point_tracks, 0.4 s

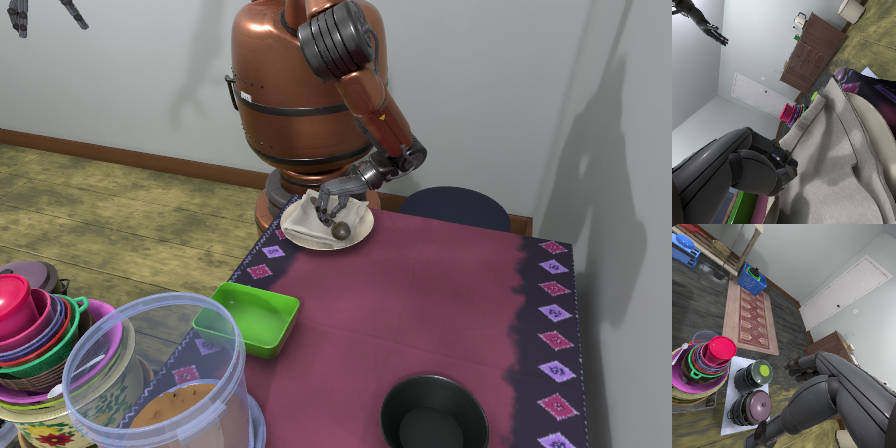R -507 -352 846, 2 80 60, -90 28 -34, 81, tips 13 -10 103, 18 89 104, 3 90 105, -11 90 102. L -21 -10 997, -31 89 34, 93 21 30, 0, tips 13 -38 102, 18 -45 104, 3 -40 104, -10 -37 102. Camera 617, -2 -80 -60
0: (24.4, -50.1, 0.775)
1: (82.5, 22.9, 0.863)
2: (20.7, 30.5, 0.830)
3: (0.013, -0.010, 0.103)
4: (0.018, 0.089, 0.104)
5: (0.003, 0.090, 0.105)
6: (-0.011, 0.090, 0.102)
10: (343.2, 165.3, 0.957)
11: (329.4, 219.1, 1.000)
12: (320.6, 217.0, 0.994)
13: (0.013, -0.038, 0.102)
14: (0.018, -0.045, 0.104)
15: (0.003, -0.040, 0.104)
16: (-0.010, -0.037, 0.102)

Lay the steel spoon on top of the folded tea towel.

0: (24.4, -50.1, 0.775)
1: (82.4, 22.9, 0.864)
2: (20.6, 30.5, 0.830)
10: (343.2, 165.2, 0.957)
11: (332.8, 219.8, 1.002)
12: (317.2, 216.2, 0.992)
13: (0.013, -0.025, 0.104)
14: (0.018, -0.055, 0.105)
15: (0.002, -0.055, 0.105)
16: (-0.011, -0.053, 0.102)
